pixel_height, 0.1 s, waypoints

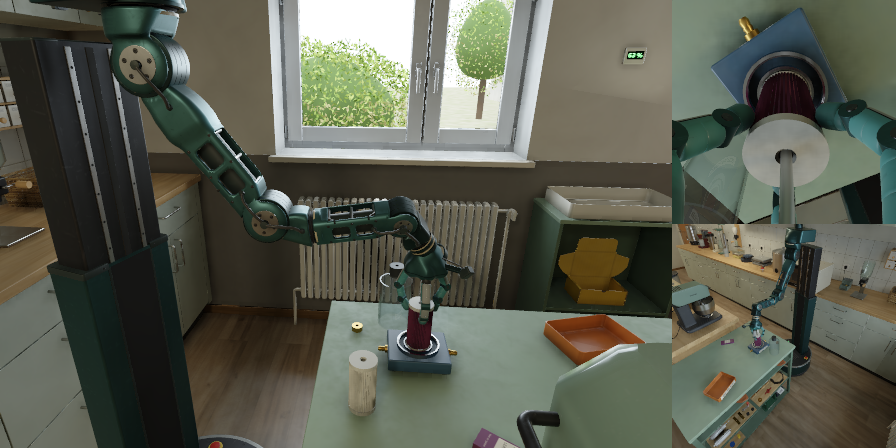R 195 506 799, 0 100 0, -92 0 -40, 52, tips 0 -33 153, 30 17 153, -30 17 153. Base. Camera 640, 0 35 94, 100 0 0

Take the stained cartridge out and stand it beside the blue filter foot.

R421308134500500500484t500508497i488493496m513493495 B500500500
